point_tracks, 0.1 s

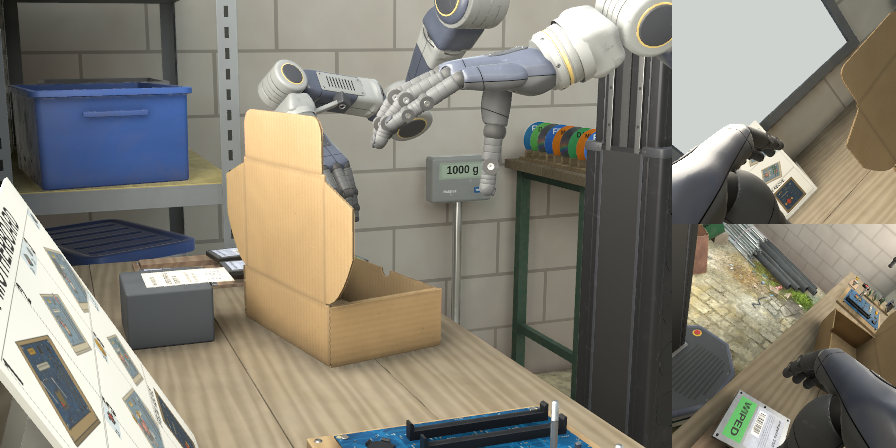R -2 -24 1460, 9 97 24, 52 16 -84, 93, tips 15 -7 124, 21 100 125, 4 101 125, -12 101 122, -28 101 104. L 99 -64 860, -41 89 17, 91 41 7, 96, tips 15 12 123, 21 -106 124, 4 -106 125, -13 -107 122, -28 -104 102. Base. Camera 1186, -1 -98 -19
0: (327.2, 138.1, 1.431)
1: (316.6, 204.2, 1.507)
2: (351.5, 214.0, 1.413)
3: (0.015, -0.007, 0.124)
4: (0.021, 0.100, 0.125)
5: (0.004, 0.101, 0.125)
6: (-0.012, 0.101, 0.122)
7: (-0.028, 0.101, 0.104)
10: (488.5, 46.1, 0.840)
11: (487.1, 182.8, 0.865)
12: (381.5, 134.3, 0.856)
13: (0.015, 0.012, 0.123)
14: (0.021, -0.106, 0.124)
15: (0.004, -0.106, 0.125)
16: (-0.013, -0.107, 0.122)
17: (-0.028, -0.104, 0.102)
base: (0.000, 0.000, 0.000)

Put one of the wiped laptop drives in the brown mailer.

0: (327.6, 159.5, 1.438)
1: (318.4, 224.8, 1.509)
2: (350.2, 234.7, 1.423)
3: (0.015, 0.003, 0.126)
4: (0.021, 0.096, 0.126)
5: (0.004, 0.099, 0.125)
6: (-0.012, 0.098, 0.122)
7: (-0.028, 0.099, 0.106)
10: (489.1, 46.0, 0.840)
11: (487.5, 182.7, 0.864)
12: (382.0, 134.1, 0.856)
